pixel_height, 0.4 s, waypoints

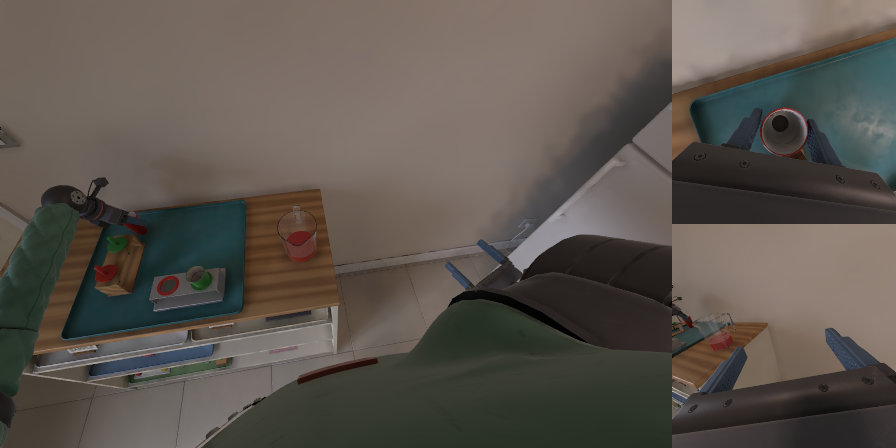R 353 650 359, -54 7 84, 84 -6 54, 110. L -689 754 555, 15 91 39, 93 0 -36, 60. Base. Camera 825, 0 82 58, 100 0 0

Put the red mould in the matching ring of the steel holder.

R466254175500500500500 L130217078500500500488 B500500500
